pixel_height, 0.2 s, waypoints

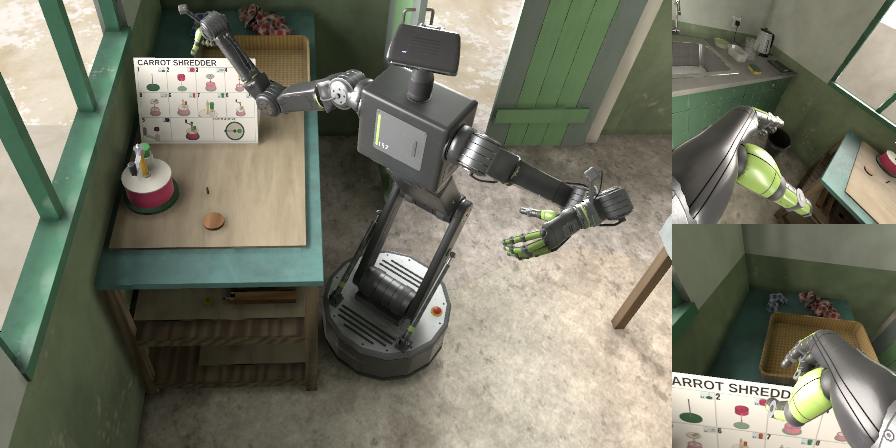R -434 1242 1817, -50 86 8, 18 2 98, 29, tips 15 16 124, 15 76 125, 7 44 74, -10 40 66, -22 39 59. L 462 1119 941, -75 50 43, 49 -1 87, 96, tips 15 12 123, 21 -106 124, 4 -106 125, -13 -107 122, -28 -104 102. Base. Camera 1575, 2 77 64, 100 -3 0

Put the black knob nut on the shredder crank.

R197046329500500500501t500500500i500500500m500500500l501500500 L515226457500500500500
